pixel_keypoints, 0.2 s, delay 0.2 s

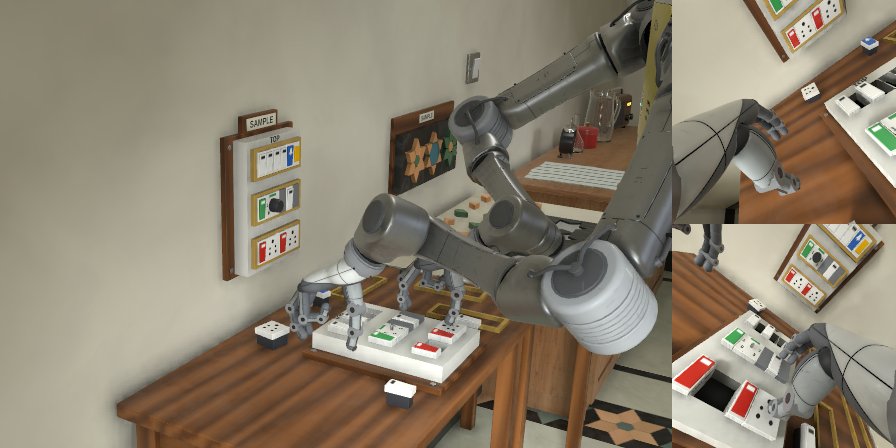R 164 154 1469, -17 92 36, -85 -32 42, 68, tips 12 9 134, 26 93 136, 7 93 136, -11 43 71. L -11 175 1300, -2 96 29, 89 16 -44, 68, tips 12 -9 134, 25 -93 135, 7 -93 136, -11 -44 71. Camera 647, 2 -96 -29

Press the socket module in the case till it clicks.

R604550503613654503567625504t500499500i500500500m500500500 L494556500518673500467654501t500500500i500500500m500500500r500500500
